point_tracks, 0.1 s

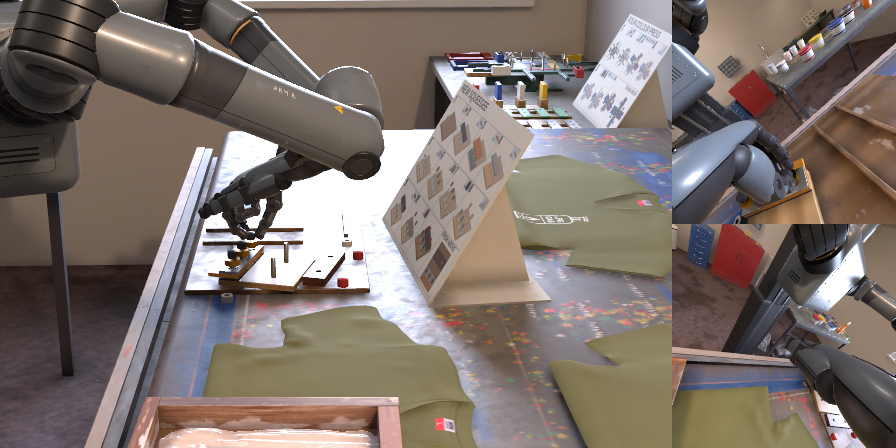R -84 24 1405, -3 94 35, -79 -24 57, 28, tips 58 103 74, 33 143 96, 6 153 101, -22 145 97. L -137 9 1846, -9 94 33, 99 11 -4, 8, tips 16 -35 123, 25 -59 125, 6 -60 125, -14 -43 57. Base. Camera 657, 0 -95 -32
0: (269.1, 150.5, 1.364)
1: (282.8, 247.1, 1.391)
2: (253.9, 237.6, 1.419)
3: (0.058, 0.103, 0.074)
4: (0.033, 0.143, 0.096)
5: (0.006, 0.153, 0.101)
6: (-0.022, 0.145, 0.097)
10: (256.7, 158.8, 1.806)
11: (259.9, 229.6, 1.845)
12: (243.3, 227.7, 1.846)
13: (0.016, -0.035, 0.123)
14: (0.025, -0.059, 0.125)
15: (0.006, -0.060, 0.125)
16: (-0.014, -0.043, 0.057)
base: (0.000, 0.000, 0.000)

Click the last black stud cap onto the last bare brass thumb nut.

0: (269.6, 150.6, 1.364)
1: (283.3, 247.3, 1.391)
2: (254.2, 237.7, 1.419)
3: (0.059, 0.103, 0.074)
5: (0.006, 0.154, 0.101)
10: (256.9, 159.8, 1.807)
11: (261.6, 230.7, 1.846)
12: (242.0, 228.5, 1.847)
13: (0.016, -0.031, 0.123)
14: (0.025, -0.062, 0.125)
15: (0.006, -0.063, 0.125)
16: (-0.013, -0.043, 0.057)
